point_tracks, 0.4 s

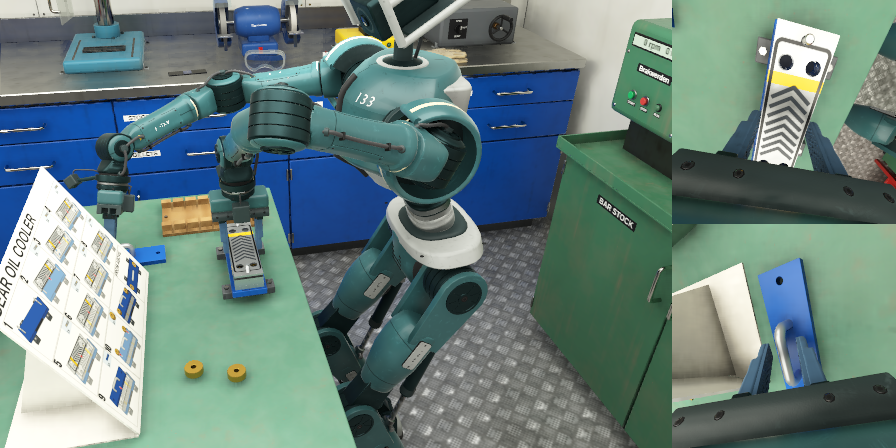R -478 48 1279, -8 99 7, -26 -9 96, 30. L -191 41 1240, -1 85 52, 97 -12 22, 55. Base. Camera 750, 2 -85 -52
0: (111.5, 189.2, 1.270)
1: (107.2, 247.6, 1.255)
2: (109.6, 244.5, 1.303)
10: (237.3, 191.7, 1.177)
11: (259.8, 240.9, 1.248)
12: (222.9, 245.5, 1.232)
base: (0.000, 0.000, 0.000)

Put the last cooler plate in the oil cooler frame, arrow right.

0: (111.4, 191.5, 1.271)
1: (107.0, 249.8, 1.255)
2: (109.4, 246.6, 1.304)
10: (237.5, 194.0, 1.180)
11: (258.5, 243.2, 1.250)
12: (224.5, 247.4, 1.235)
